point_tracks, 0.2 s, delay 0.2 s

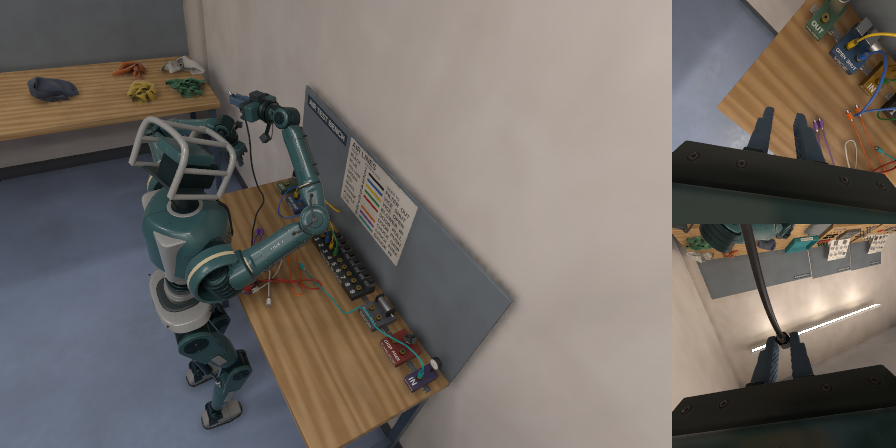R -307 -384 1261, -80 -39 45, -60 50 -63, 16. L -407 -258 1690, 2 51 86, 85 45 -28, 27. Base. Camera 1344, 13 -70 -70
0: (263.5, 108.8, 1.207)
1: (239.6, 96.6, 1.272)
2: (230.9, 100.2, 1.250)
10: (229.6, 140.7, 1.587)
11: (241.0, 162.8, 1.683)
12: (232.1, 158.2, 1.696)
base: (0.000, 0.000, 0.000)

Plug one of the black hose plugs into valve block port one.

0: (263.0, 86.2, 1.160)
1: (236.3, 72.3, 1.215)
2: (231.1, 74.2, 1.202)
10: (229.6, 140.6, 1.586)
11: (241.0, 162.7, 1.683)
12: (232.2, 158.2, 1.696)
